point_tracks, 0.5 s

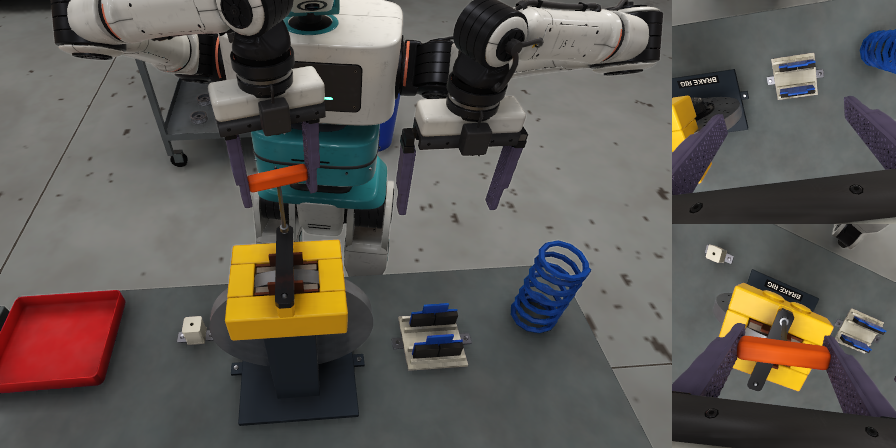R -80 -50 646, 0 69 73, 95 -24 22, 83. L 169 -34 691, 0 69 73, 100 -5 6, 128. Base. Camera 1641, 0 -69 -73
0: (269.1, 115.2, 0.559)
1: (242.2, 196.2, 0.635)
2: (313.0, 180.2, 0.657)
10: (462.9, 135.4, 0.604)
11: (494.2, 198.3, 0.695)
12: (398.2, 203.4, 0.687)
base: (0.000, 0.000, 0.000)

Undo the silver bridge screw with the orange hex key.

0: (268.4, 110.2, 0.554)
1: (245.5, 193.9, 0.627)
2: (307.8, 175.1, 0.655)
10: (462.9, 135.3, 0.604)
11: (494.3, 198.3, 0.695)
12: (398.2, 203.3, 0.687)
